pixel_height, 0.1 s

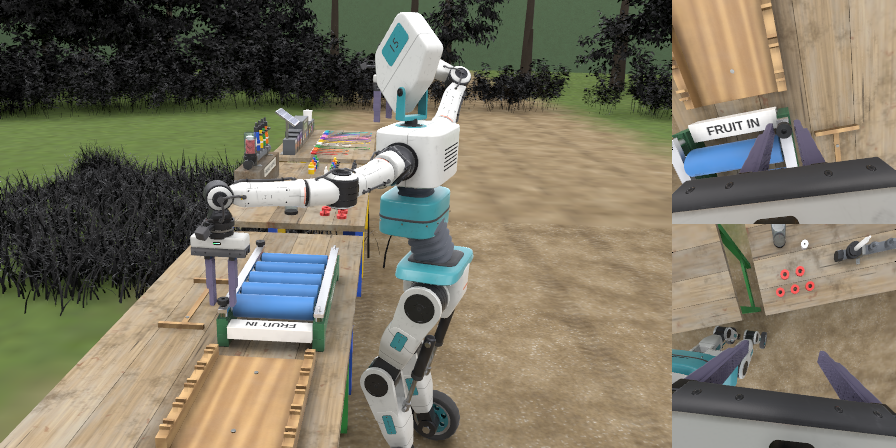R 190 294 2404, 0 100 0, 41 0 91, 128. L -262 603 1325, 0 100 0, -99 0 13, 37. Base. Camera 721, 0 29 96, 100 -1 0

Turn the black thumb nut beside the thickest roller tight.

L222299118500445500500 B500500500
